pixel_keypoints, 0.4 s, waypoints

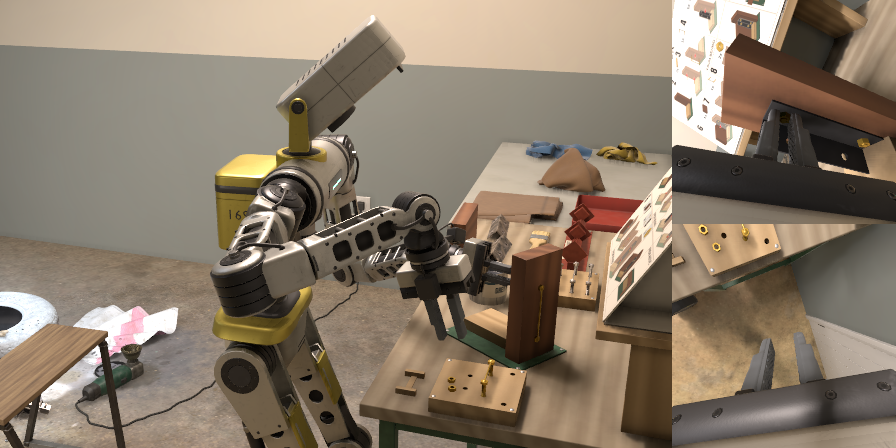R 187 173 1348, 30 92 25, 85 -14 -51, 24. L 376 113 1718, 87 24 -44, -14 96 24, 12. Base. Camera 1667, 0 -94 -33

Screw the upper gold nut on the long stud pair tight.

R593557500 L626561500679589500681572500 B500500500
